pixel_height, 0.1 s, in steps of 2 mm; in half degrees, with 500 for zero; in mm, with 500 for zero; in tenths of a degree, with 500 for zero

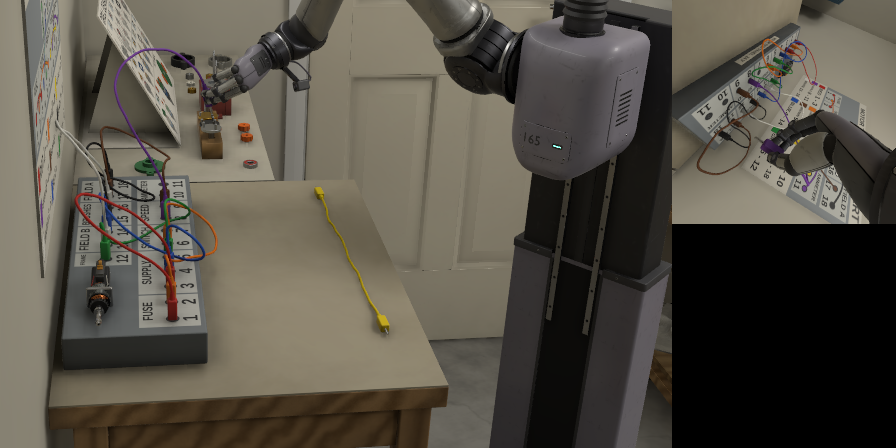R -182 612 1796, -87 47 10, -11 0 -99, 8, tips 13 29 104, 20 49 105, 5 50 105, -9 36 47. Base. Camera 1700, 2 42 91, 100 -5 0

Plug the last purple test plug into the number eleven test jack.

R182102539501518525492t504523490i498487495m499489495r500500500 B500500500
